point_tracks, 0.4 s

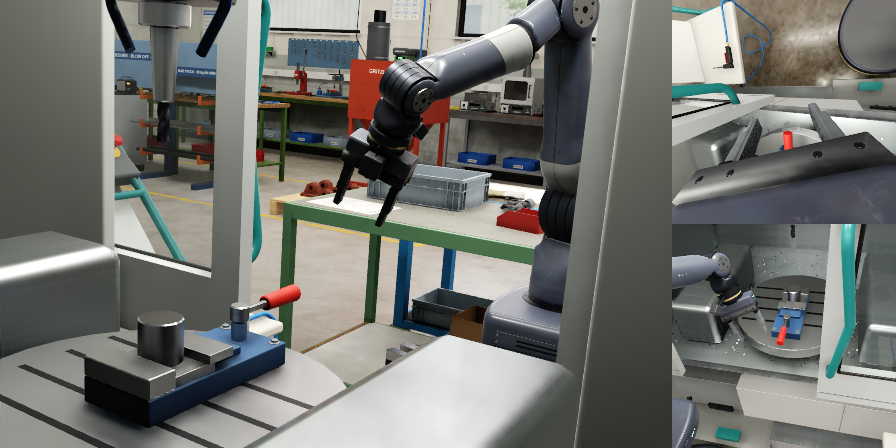R 41 -28 1281, -31 80 52, 86 47 -20, 70. Camera 448, 6 -98 -20
0: (384.0, 145.0, 1.218)
1: (336.2, 193.9, 1.290)
2: (382.9, 218.8, 1.271)

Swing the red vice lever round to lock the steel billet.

0: (384.4, 144.9, 1.218)
1: (336.9, 193.8, 1.290)
2: (383.7, 218.5, 1.272)
